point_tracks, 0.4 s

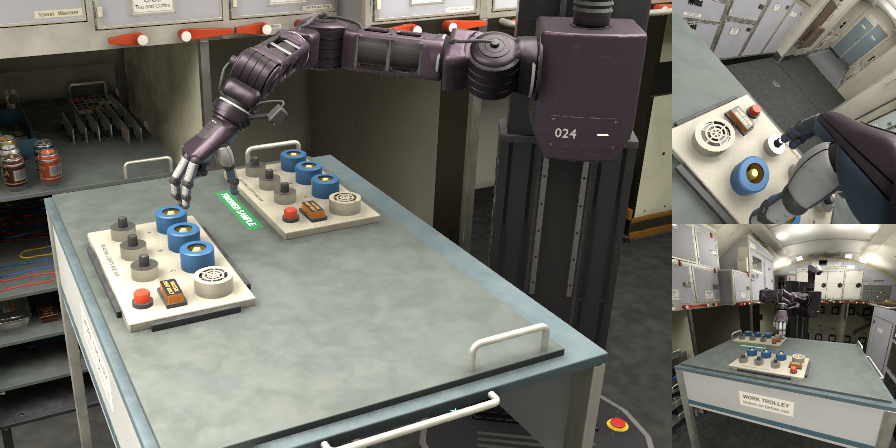R -198 -46 1301, -1 91 41, -82 23 -52, 76, tips 12 -5 104, 20 83 106, 6 84 105, -9 34 55, -18 32 50. Base. Camera 1438, 0 -91 -41
0: (203.8, 119.6, 1.251)
1: (235.3, 187.3, 1.326)
2: (180.1, 200.2, 1.275)
3: (0.012, -0.005, 0.104)
4: (0.020, 0.083, 0.106)
5: (0.006, 0.084, 0.105)
6: (-0.009, 0.034, 0.055)
7: (-0.018, 0.032, 0.050)
base: (0.000, 0.000, 0.000)

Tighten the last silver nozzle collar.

done
